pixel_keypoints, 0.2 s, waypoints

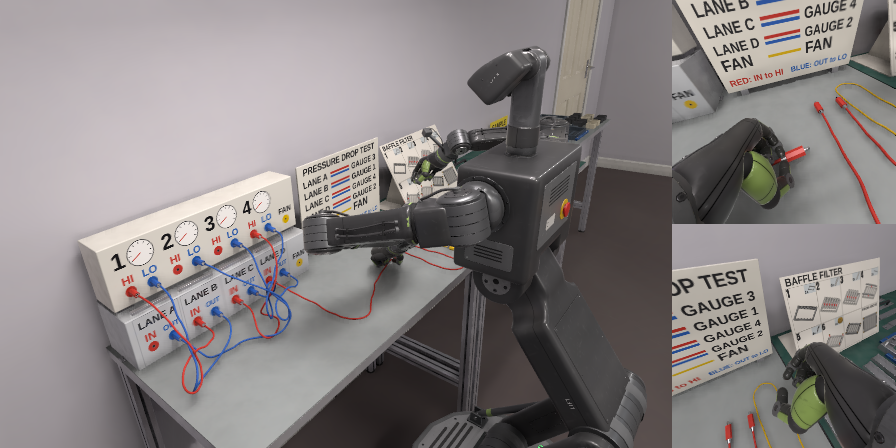R 269 -140 1587, -52 82 25, -7 -33 94, 4, tips 17 33 107, 18 61 108, 6 43 74, -10 40 66, -22 39 59. L 177 122 1441, 32 64 70, 79 22 -57, 0, tips 18 -37 105, 19 -55 107, 7 -43 67, -10 -40 60, -21 -40 54. Base. Camera 738, -6 -91 -42

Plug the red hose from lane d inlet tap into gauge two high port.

R595395500576440497575436503t500500500i500500500m500500500r500500500l500500500 L545515496557552496552550496t500496498i500504498m500500498r500499498l500500499
